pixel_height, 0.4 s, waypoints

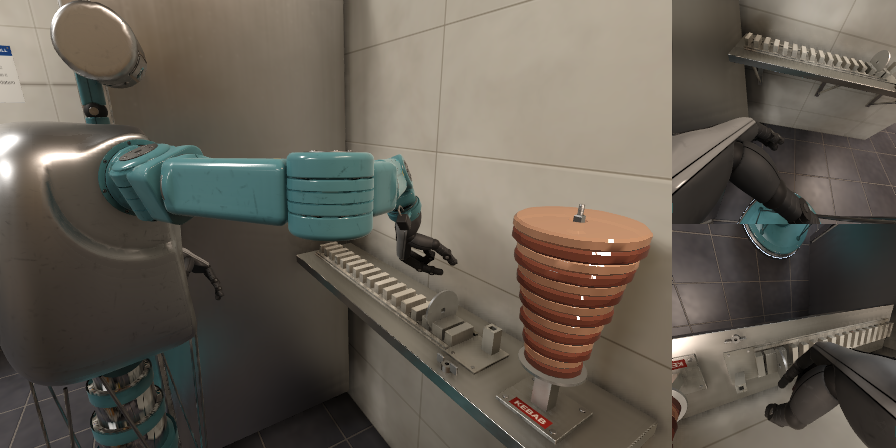R 210 303 651, 84 53 -10, -41 74 53, 16, tips 15 24 125, 15 67 126, 6 43 74. L -373 454 837, 32 65 -69, -59 -44 -68, 96, tips 15 12 123, 21 -106 124, 4 -106 125. Base. Camera 509, -1 31 95, 100 2 0

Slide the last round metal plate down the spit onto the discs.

R436274174530505519492t501508498i501492498m500500499 L200292055 B500500500
